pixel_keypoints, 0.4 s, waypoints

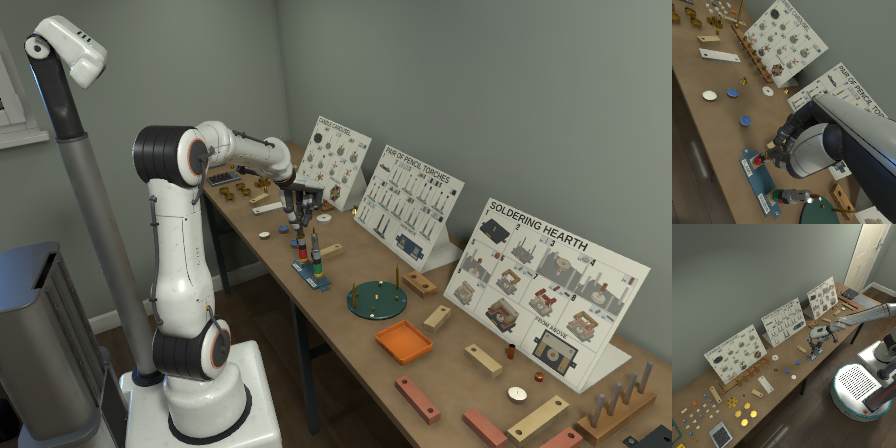R -110 -7 1416, 6 87 48, 46 -45 77, 9, tips 20 49 177, 34 82 178, 9 78 178, -14 61 80, -31 59 73. Base. Camera 827, -7 -88 -48

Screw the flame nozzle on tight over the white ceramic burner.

R458441500459497504465494495t503508498i499494498m500499499r500500500l501500501 B500500500
